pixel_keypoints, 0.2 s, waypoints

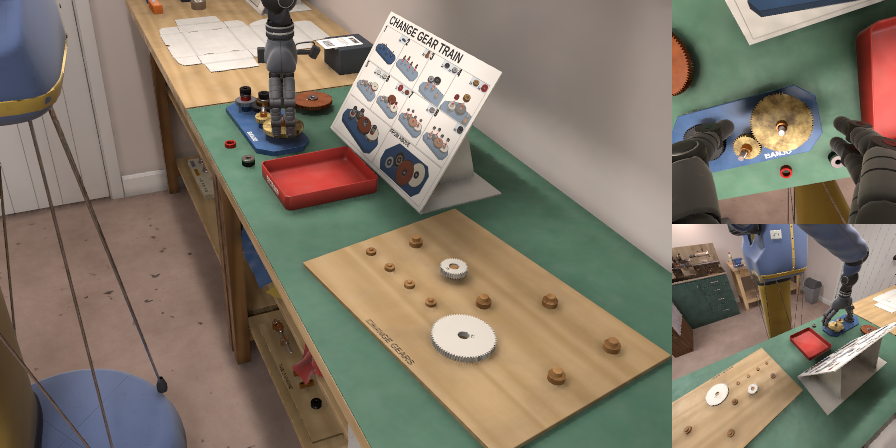R -120 -248 1568, -1 84 55, 9 55 -83, 131, tips 0 -78 177, 15 75 178, -15 75 178. Base. Camera 1571, 1 -84 -54

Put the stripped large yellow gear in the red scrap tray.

R444266504446324500447361509t500506500i500488500m500488500 B500500500
